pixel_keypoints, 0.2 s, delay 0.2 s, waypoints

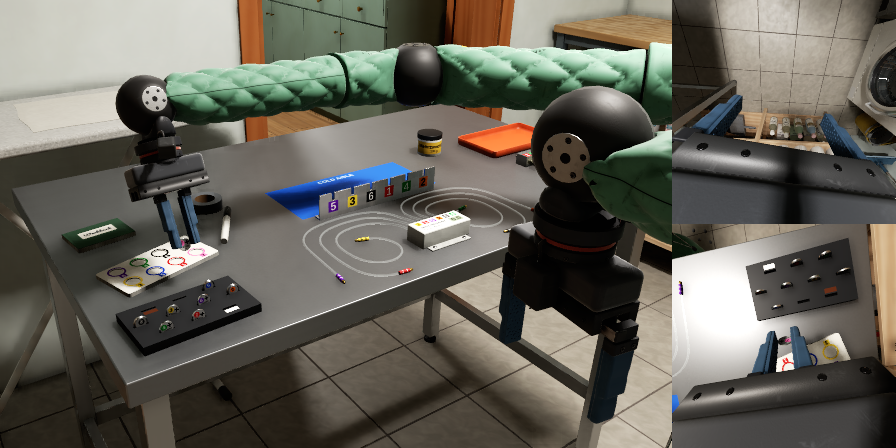R -231 22 1024, 25 96 8, -80 26 -55, 19. L 195 127 605, 0 90 44, 41 40 -82, 110. Camera 546, 0 -90 -44

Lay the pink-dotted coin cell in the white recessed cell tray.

R331412598368503566349511570 L735534499767778500670653500
